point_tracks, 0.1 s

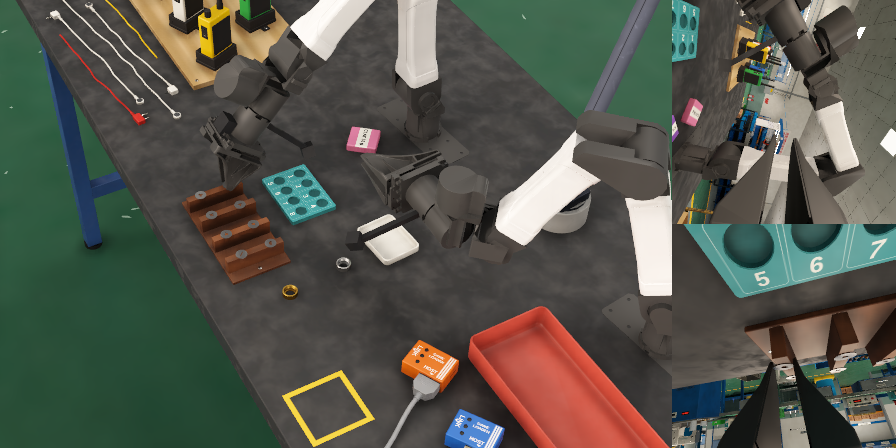R -181 -73 1911, -59 73 34, 44 65 -62, 18. L 49 -95 1740, -47 -66 58, -6 -63 -77, 15. Camera 2207, 1 -70 -71
0: (268.8, 126.8, 1.870)
1: (224.7, 173.4, 1.923)
2: (233.1, 187.3, 1.899)
10: (405.6, 212.6, 1.670)
11: (366.2, 154.0, 1.727)
12: (367.1, 169.5, 1.754)

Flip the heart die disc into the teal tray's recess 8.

0: (268.7, 126.6, 1.870)
1: (224.8, 173.6, 1.923)
2: (233.1, 187.0, 1.900)
10: (405.7, 212.6, 1.670)
11: (366.2, 154.0, 1.727)
12: (367.2, 169.5, 1.754)
